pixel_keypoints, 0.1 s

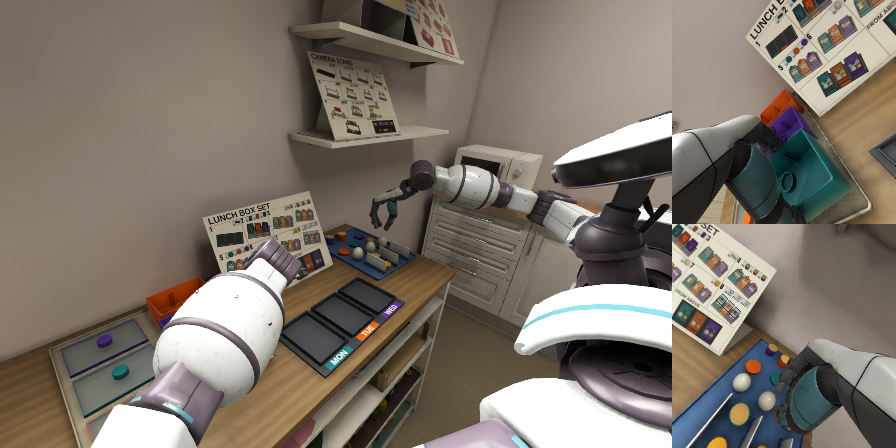R 183 3 1186, -6 91 40, -77 -30 57, 17, tips 22 39 153, 34 77 154, 9 77 154. L -250 254 695, -22 95 21, 80 30 -52, 94, tips 21 0 153, 33 -115 155, 9 -115 154. Base. Camera 628, 7 -91 -41

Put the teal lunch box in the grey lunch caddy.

R549457501550503498540496504t500500500i499500500m500500500 L412581521423663534390641496t500475500i499512500m500513499 B500500500
